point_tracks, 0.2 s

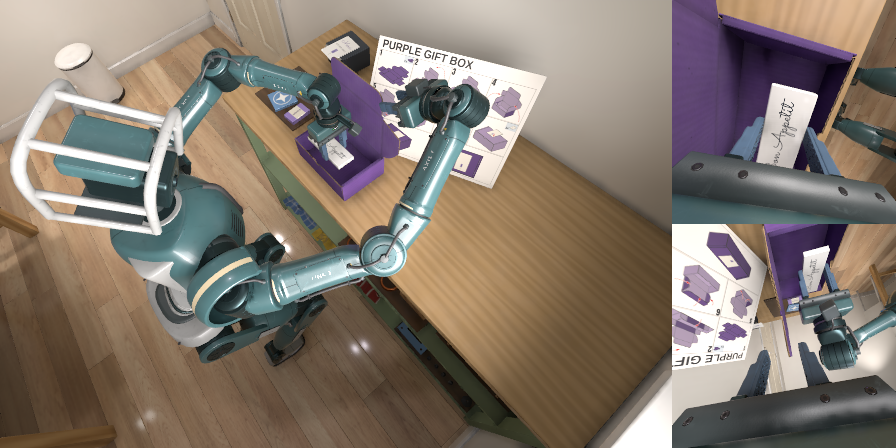R 129 -277 768, -48 -34 81, -78 59 -21, 40. L -5 -212 966, 10 44 89, -78 59 -20, 54. Base. Camera 1698, -11 -45 -89
0: (429.6, 103.1, 0.671)
1: (401.8, 93.3, 0.775)
2: (382.1, 107.1, 0.762)
10: (327.9, 118.0, 0.860)
11: (322.8, 155.5, 0.959)
12: (343.2, 141.2, 0.974)
base: (0.000, 0.000, 0.000)

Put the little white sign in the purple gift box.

0: (429.4, 102.9, 0.672)
1: (401.7, 93.1, 0.775)
2: (382.0, 106.9, 0.762)
10: (333.3, 130.7, 0.895)
11: (328.7, 165.2, 0.995)
12: (346.8, 152.1, 1.009)
